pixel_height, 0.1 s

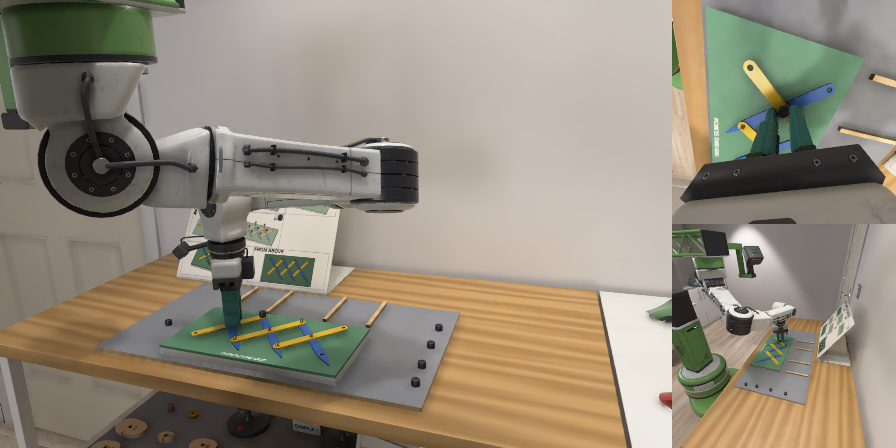R -210 413 928, 0 100 0, -7 0 100, 19. Base. Camera 461, -1 25 97, 100 4 0

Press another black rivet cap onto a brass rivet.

R232315048500500500507 B500500500
